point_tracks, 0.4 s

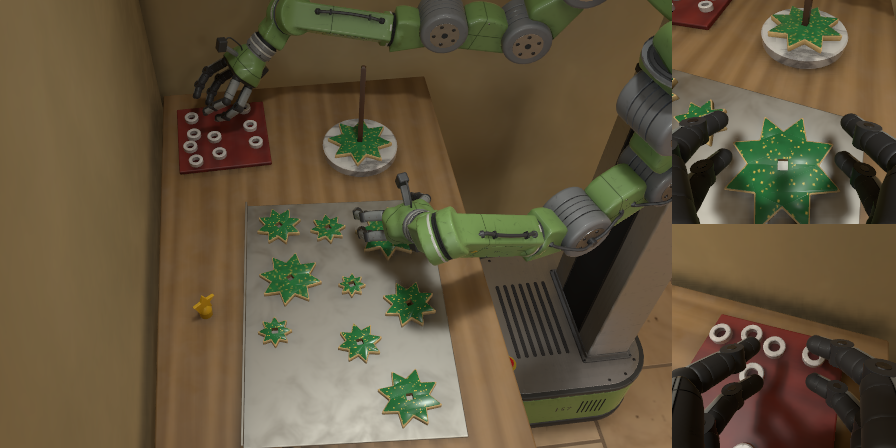R -264 -250 1591, -69 67 28, -45 -70 55, 38, tips 18 -27 147, 18 27 147, -18 27 147, -18 -27 147. L 97 -19 1424, -27 -15 95, 94 -27 23, 93, tips 18 55 147, 18 -54 146, -18 -54 147, -18 55 147. Base. Camera 2013, 1 -63 -78
0: (246.2, 61.7, 1.557)
1: (213.6, 112.0, 1.575)
2: (203.7, 95.1, 1.607)
3: (0.018, -0.027, 0.147)
4: (0.018, 0.027, 0.147)
5: (-0.018, 0.027, 0.147)
6: (-0.018, -0.027, 0.147)
10: (410.7, 222.4, 1.310)
11: (414.6, 204.8, 1.437)
12: (358.8, 220.7, 1.411)
13: (0.018, 0.055, 0.147)
14: (0.018, -0.054, 0.146)
15: (-0.018, -0.054, 0.147)
16: (-0.018, 0.055, 0.147)
base: (0.000, 0.000, 0.000)

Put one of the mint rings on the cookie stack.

0: (240.4, 69.4, 1.544)
1: (215.9, 125.2, 1.553)
2: (199.7, 110.2, 1.580)
10: (410.7, 222.5, 1.310)
11: (414.7, 204.9, 1.437)
12: (358.8, 220.8, 1.411)
14: (0.018, -0.055, 0.146)
15: (-0.018, -0.054, 0.146)
16: (-0.018, 0.055, 0.146)
